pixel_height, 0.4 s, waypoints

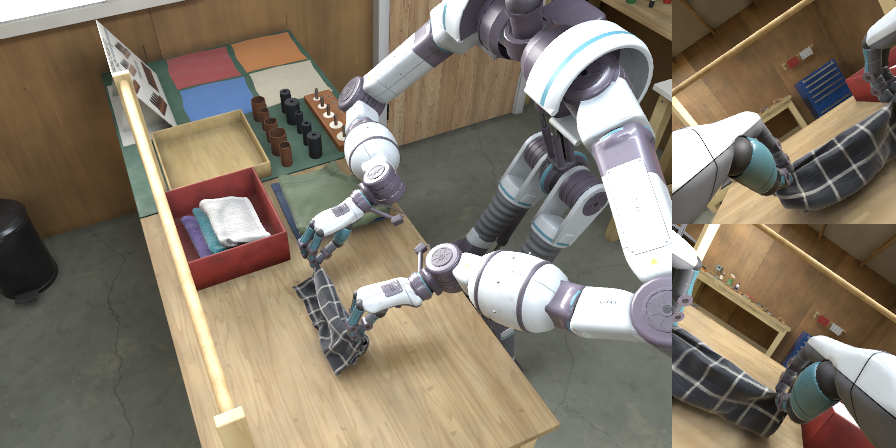R -95 1115 1000, -41 89 -21, -80 -46 -39, 0, tips 23 51 151, 31 69 154, 6 67 153. L 1 1115 785, -42 89 -14, 84 45 30, 0, tips 21 -49 153, 30 -60 154, 5 -61 154. Base. Camera 1221, -3 71 71, 100 4 0

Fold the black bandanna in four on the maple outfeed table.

R330261074498500506500t501518493i499485494m500496498 L372330075498500506500t504472489i499517492m501509495 B500500500
